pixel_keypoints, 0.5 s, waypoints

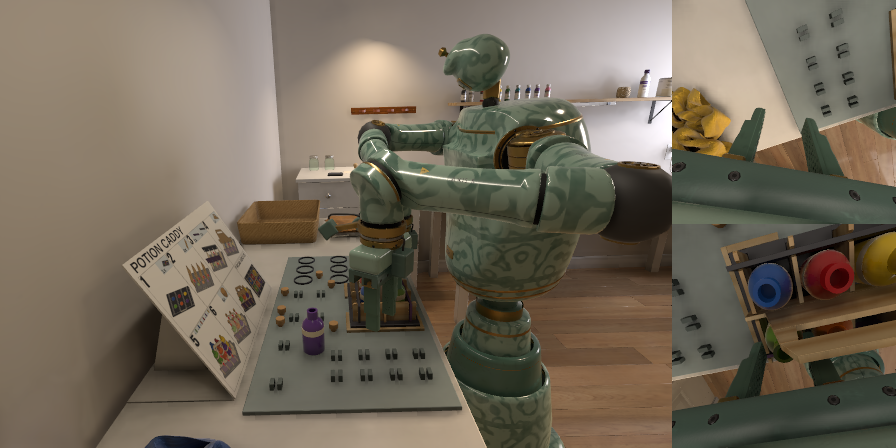R 136 126 874, 2 95 30, -1 -30 95, 42. L 70 141 592, 3 95 30, 57 -26 78, 42. Base. Camera 496, -3 -95 -30

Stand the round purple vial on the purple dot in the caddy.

R560491491 L533519531542611530525638529 B500500500
